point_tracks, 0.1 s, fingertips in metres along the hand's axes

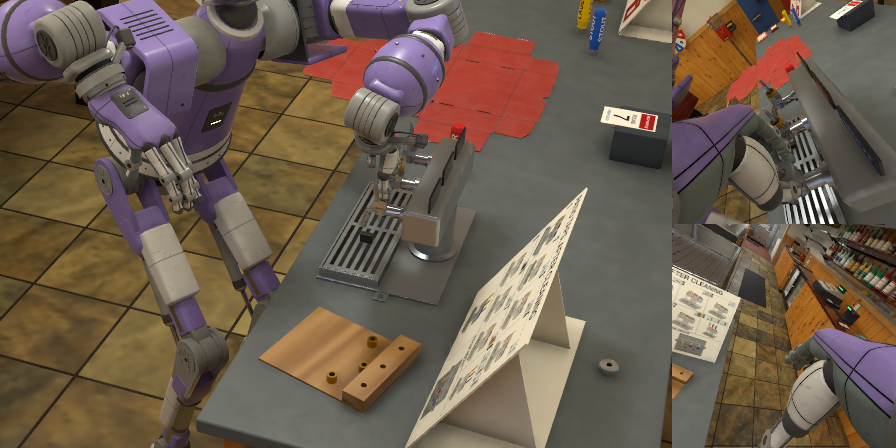R -227 -51 1459, 9 84 53, 76 29 -58, 96, tips 15 -12 123, 21 106 124, 4 106 125, -13 107 122. L 85 -64 1936, -3 82 57, -19 55 -81, 22, tips 17 -25 124, 24 -61 125, 6 -64 125, -10 -43 56. Base. Camera 1212, 4 -83 -56
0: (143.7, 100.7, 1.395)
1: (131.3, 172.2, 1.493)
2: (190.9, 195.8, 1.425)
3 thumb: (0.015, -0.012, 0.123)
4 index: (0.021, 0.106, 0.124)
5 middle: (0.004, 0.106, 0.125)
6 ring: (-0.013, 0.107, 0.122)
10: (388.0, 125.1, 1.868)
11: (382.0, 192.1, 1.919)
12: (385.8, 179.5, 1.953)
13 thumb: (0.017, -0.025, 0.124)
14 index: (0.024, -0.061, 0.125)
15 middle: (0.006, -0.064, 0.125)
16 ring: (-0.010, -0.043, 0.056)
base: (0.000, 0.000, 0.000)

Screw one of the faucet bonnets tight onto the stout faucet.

0: (142.9, 100.5, 1.396)
1: (130.6, 172.1, 1.493)
2: (190.2, 195.6, 1.425)
10: (385.8, 124.7, 1.869)
11: (380.2, 191.2, 1.921)
12: (384.0, 179.9, 1.952)
13 thumb: (0.016, -0.025, 0.124)
14 index: (0.024, -0.062, 0.125)
15 middle: (0.006, -0.065, 0.125)
